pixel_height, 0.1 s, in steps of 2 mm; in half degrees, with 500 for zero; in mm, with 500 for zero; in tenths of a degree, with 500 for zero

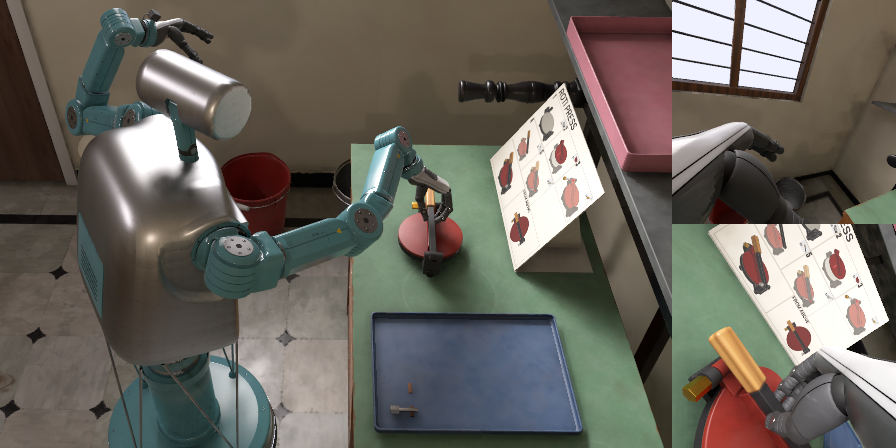R 251 1280 1312, 0 96 -29, 100 -1 -5, 11, tips 15 34 124, 21 59 125, 4 60 125. L -321 1002 1620, 80 59 -8, -7 -3 -100, 96, tips 15 12 123, 21 -106 124, 4 -106 125. Base. Camera 2115, 1 71 71, 100 -1 0

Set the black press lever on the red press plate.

R431216416500500500489t501516495i499490497m500494497 L202048556 B500500500
